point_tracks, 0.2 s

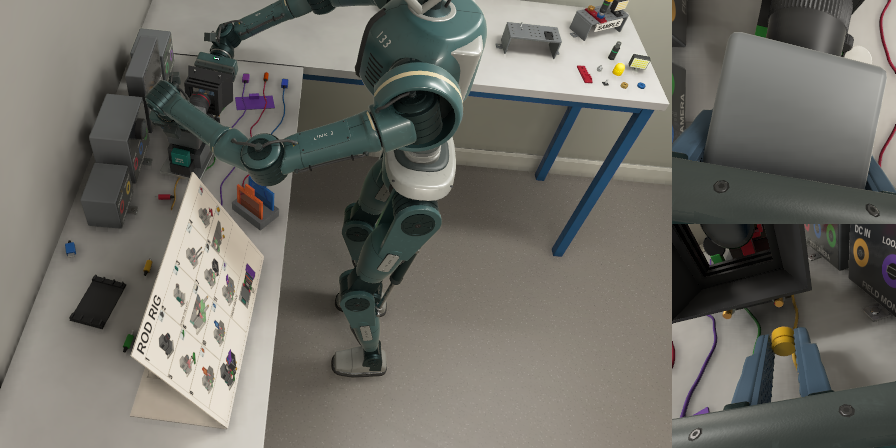R -362 -359 1777, -25 90 -37, -97 -24 7, 19. L -374 -229 1595, 1 22 98, 97 23 -6, 82. Base. Camera 1226, 10 -63 -77
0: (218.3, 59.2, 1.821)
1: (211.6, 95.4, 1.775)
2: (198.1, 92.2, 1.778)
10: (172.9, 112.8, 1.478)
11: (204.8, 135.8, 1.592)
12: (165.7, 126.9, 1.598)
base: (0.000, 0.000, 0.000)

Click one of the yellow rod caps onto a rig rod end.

0: (217.9, 59.7, 1.820)
1: (208.2, 95.3, 1.775)
2: (200.8, 93.6, 1.777)
10: (173.1, 114.7, 1.482)
11: (202.5, 137.0, 1.597)
12: (168.4, 129.2, 1.602)
